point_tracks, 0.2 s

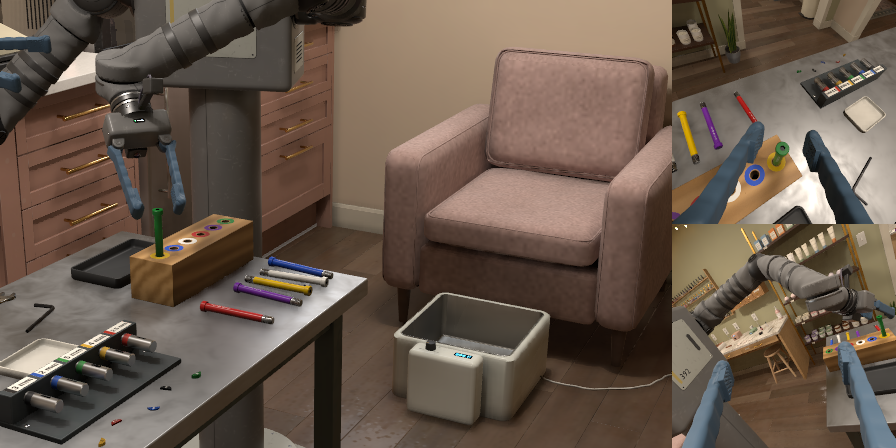R -533 -280 1928, 99 12 -11, -17 60 -78, 124. L -271 -30 1683, 30 85 -43, -91 12 -41, 48. Camera 668, 1 -95 -32
0: (-36.6, 54.6, 1.942)
1: (44.1, 42.4, 1.984)
2: (12.4, 82.9, 1.872)
10: (138.8, 138.8, 1.735)
11: (134.7, 205.6, 1.669)
12: (178.3, 200.7, 1.697)

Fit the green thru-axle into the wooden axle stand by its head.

10: (138.8, 133.9, 1.736)
11: (134.7, 200.6, 1.670)
12: (178.3, 195.7, 1.697)
